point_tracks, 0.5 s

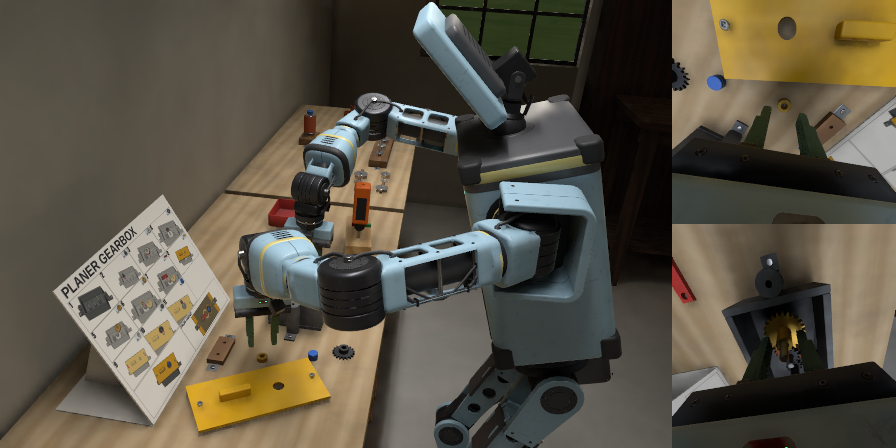R -69 107 1458, -5 90 44, 98 12 -13, 35. L -152 237 1239, -5 90 44, -97 6 -22, 36. Base. Camera 815, 4 -90 -44
0: (308.3, 222.6, 1.405)
1: (295.7, 265.5, 1.461)
2: (317.9, 268.4, 1.454)
10: (260.9, 288.5, 1.186)
11: (247.8, 339.2, 1.233)
12: (274.8, 336.5, 1.245)
base: (0.000, 0.000, 0.000)

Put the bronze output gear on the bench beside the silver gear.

0: (308.3, 222.2, 1.405)
1: (302.1, 266.0, 1.459)
2: (311.4, 267.2, 1.456)
10: (260.6, 287.7, 1.185)
11: (247.5, 338.5, 1.232)
12: (274.6, 335.7, 1.244)
